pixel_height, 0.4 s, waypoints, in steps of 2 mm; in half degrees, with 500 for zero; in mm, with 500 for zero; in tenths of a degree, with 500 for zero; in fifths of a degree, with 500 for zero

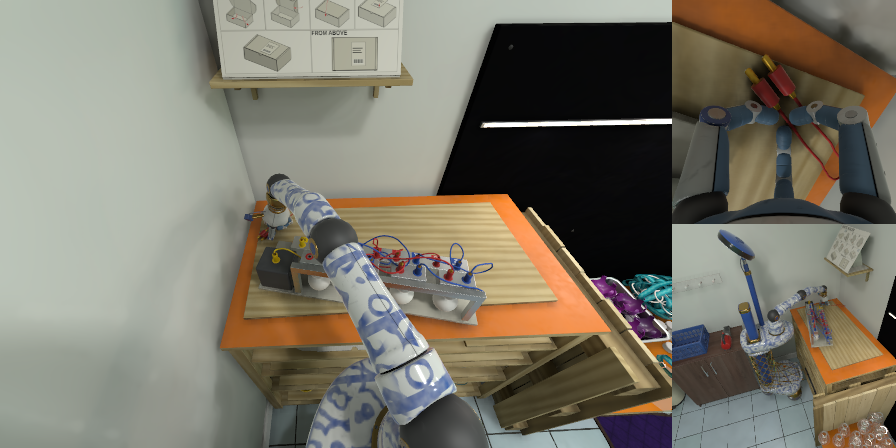R -226 720 668, -25 95 19, 13 -17 98, 15, tips 0 -15 133, 13 8 132, -13 8 132. Base. Head -3 46. Camera 1597, 0 72 70, 100 0 0

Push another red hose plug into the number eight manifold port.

R273230437500500500499t500500499i500500500m500500500 B500500500 E500501
